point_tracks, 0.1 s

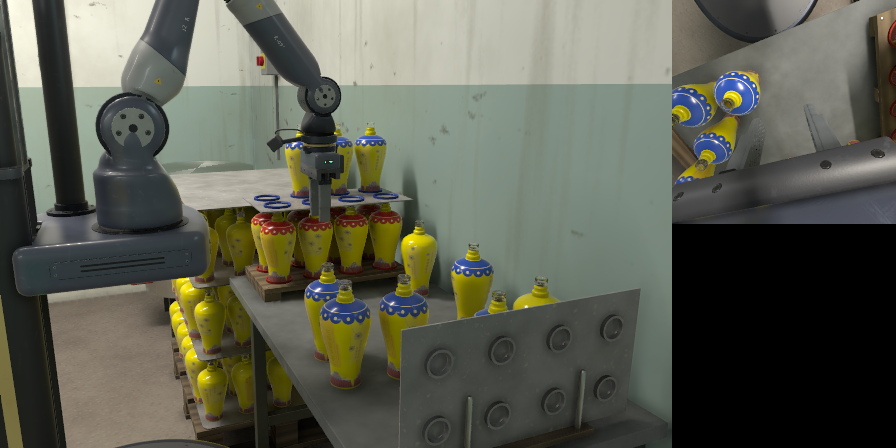R -32 -22 1136, 0 97 24, -32 -22 92, 47. Base. Camera 504, -1 -97 -23
0: (318.4, 150.2, 1.108)
1: (324.2, 215.2, 1.105)
2: (313.9, 208.2, 1.168)
base: (0.000, 0.000, 0.000)

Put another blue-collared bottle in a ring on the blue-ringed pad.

0: (321.7, 166.9, 1.068)
1: (325.7, 234.5, 1.063)
2: (320.0, 226.1, 1.128)
